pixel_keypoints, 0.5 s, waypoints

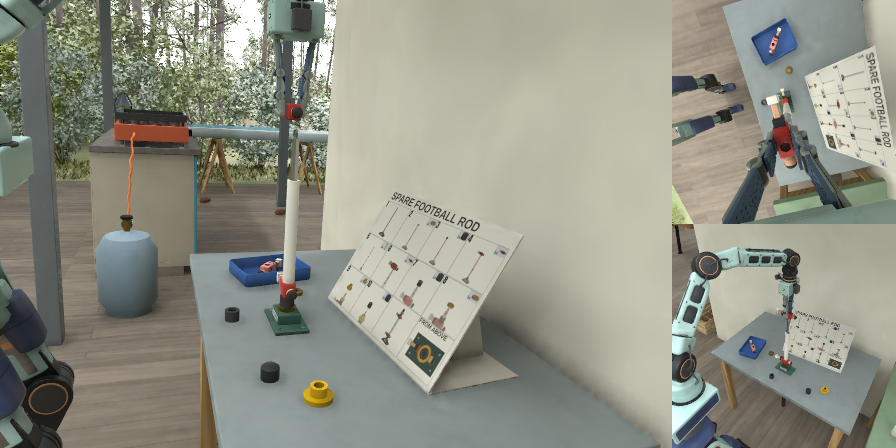R -83 -222 947, -7 97 23, 94 -1 33, 24. Base. Camera 453, 7 -97 -23

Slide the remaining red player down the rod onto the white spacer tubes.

R462222513451320515467323511 B500500500
